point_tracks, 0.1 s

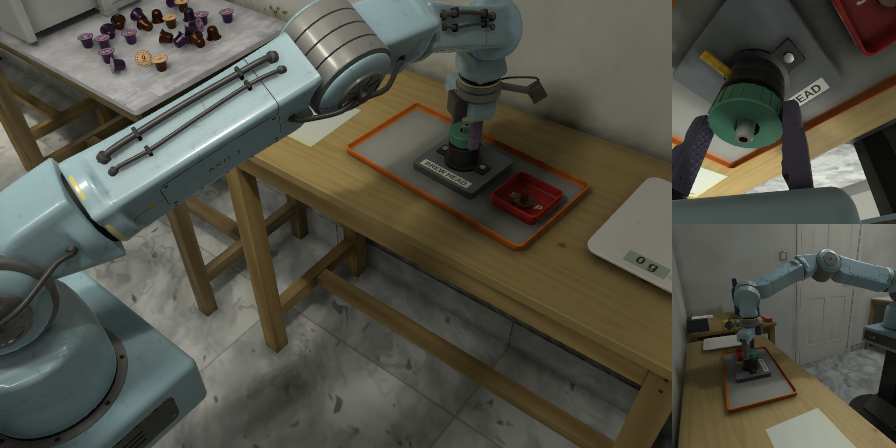R 222 -136 1023, 5 72 69, 25 66 -71, 59. Base. Camera 698, -6 -73 -68
0: (478.9, 74.0, 0.940)
1: (461.7, 126.0, 1.051)
2: (481.4, 153.4, 0.995)
base: (0.000, 0.000, 0.000)

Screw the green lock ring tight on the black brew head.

0: (478.4, 73.8, 0.941)
1: (462.8, 127.9, 1.047)
2: (479.3, 150.8, 1.000)
